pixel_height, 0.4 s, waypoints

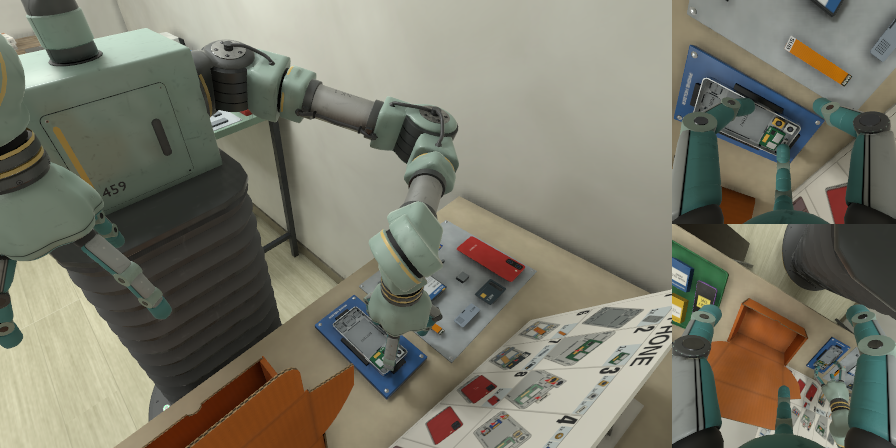R -273 310 254, 0 100 0, 75 0 67, 142, tips 0 -82 147, 71 41 147, -71 41 147. L 82 573 350, 4 99 11, 98 -6 20, 74, tips 0 45 147, 39 -23 147, -38 -23 148. Base. Camera 608, -3 66 75, 100 4 0

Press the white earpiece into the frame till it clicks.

R096288299 L395332042502500499503t500500500i500500500m497500500 B500500500
